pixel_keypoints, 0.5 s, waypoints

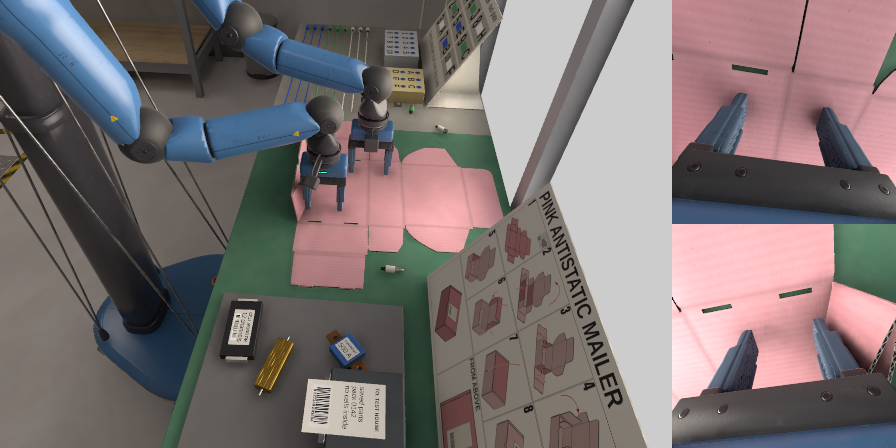R -26 -48 1023, -2 70 72, -100 -6 4, 60. L 82 -141 1129, -1 69 72, 100 7 -5, 75. Base. Camera 731, 1 -69 -72

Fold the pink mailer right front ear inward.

R509415471526487465489472482 L533360511551422510510418510 B500500500
